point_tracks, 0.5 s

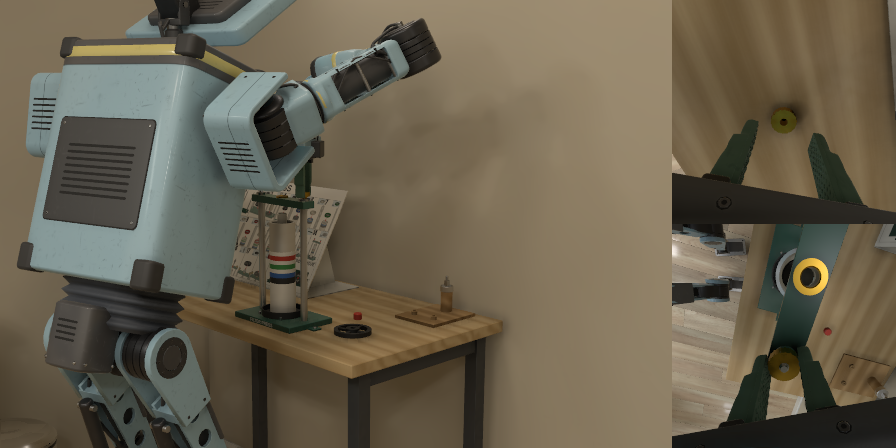R -73 -72 2020, 0 99 16, 31 -15 94, 27. L -312 125 2372, 0 99 16, 98 -4 22, 49. Base. Camera 570, 0 -99 -16
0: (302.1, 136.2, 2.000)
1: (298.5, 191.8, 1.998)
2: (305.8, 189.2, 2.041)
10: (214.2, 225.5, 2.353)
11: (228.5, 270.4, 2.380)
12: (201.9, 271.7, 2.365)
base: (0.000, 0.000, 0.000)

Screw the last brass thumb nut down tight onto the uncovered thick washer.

0: (302.3, 136.2, 2.000)
1: (301.2, 192.3, 1.989)
2: (304.0, 188.7, 2.050)
10: (214.2, 225.3, 2.353)
11: (228.6, 270.1, 2.380)
12: (202.0, 271.4, 2.365)
